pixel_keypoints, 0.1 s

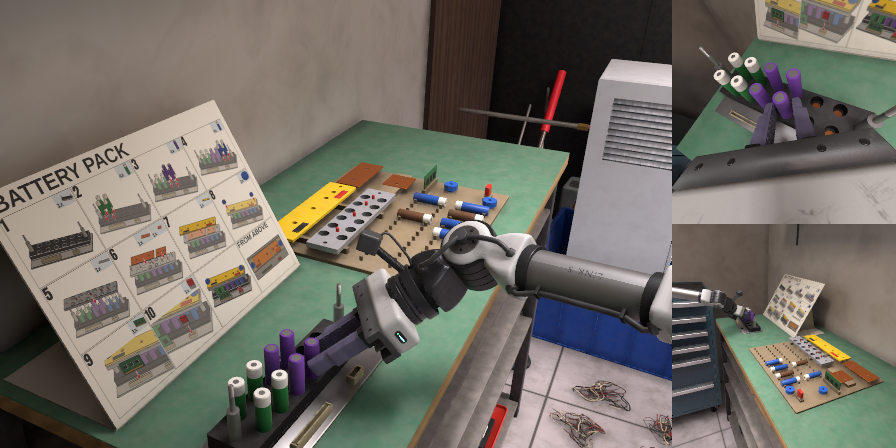R -21 159 794, -81 55 18, -11 -45 89, 24. Base. Camera 557, 0 -89 -45

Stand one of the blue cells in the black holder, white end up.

R564615499 B500500500
